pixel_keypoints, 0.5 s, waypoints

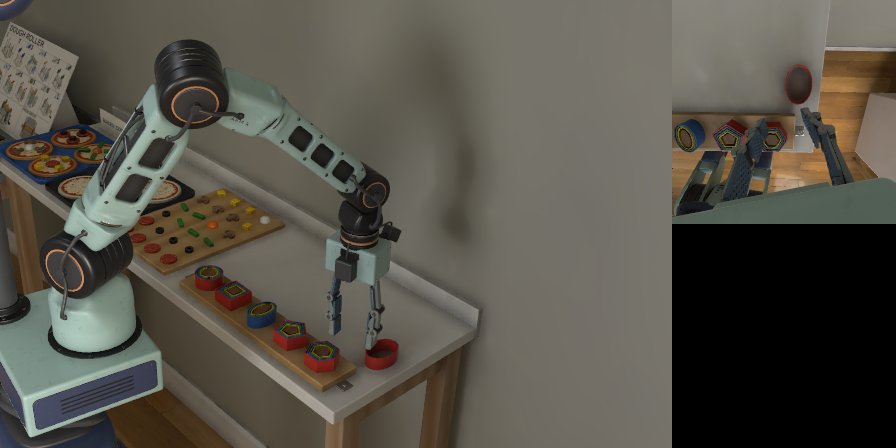R 30 185 1513, -5 87 49, 86 28 -43, 60. Base. Camera 968, 5 -88 -48

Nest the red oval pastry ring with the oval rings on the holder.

R552572516531642520563672511 B500500500
